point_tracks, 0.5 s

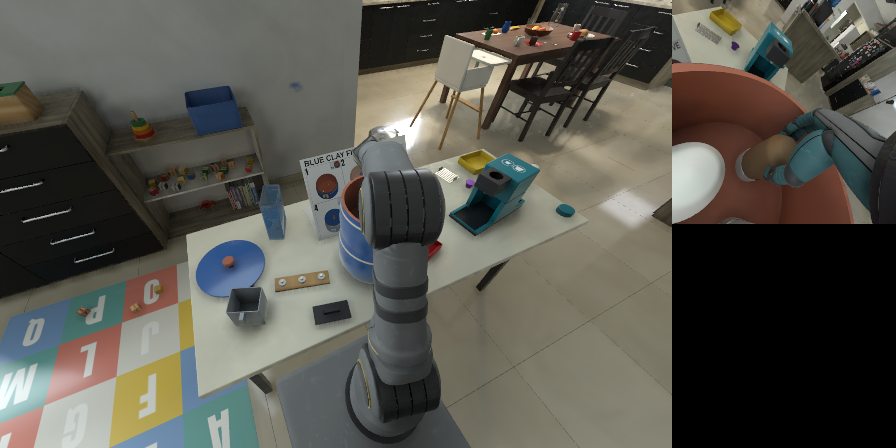R 180 -44 741, -1 67 74, 100 -5 5, 40, tips 10 13 104, 19 65 105, 3 66 105. Base. Head -25 48. Camera 779, 0 -67 -74
0: (408.0, 172.6, 0.652)
1: (388.5, 207.8, 0.740)
2: (409.5, 206.8, 0.743)
3: (0.010, 0.013, 0.104)
4: (0.019, 0.065, 0.105)
5: (0.003, 0.066, 0.105)
base: (0.000, 0.000, 0.000)
head: (-0.436, 0.838)

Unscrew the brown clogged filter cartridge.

0: (407.9, 172.9, 0.651)
1: (396.8, 212.6, 0.727)
2: (401.3, 202.6, 0.754)
3: (0.015, 0.044, 0.096)
4: (0.017, 0.047, 0.101)
5: (0.004, 0.056, 0.102)
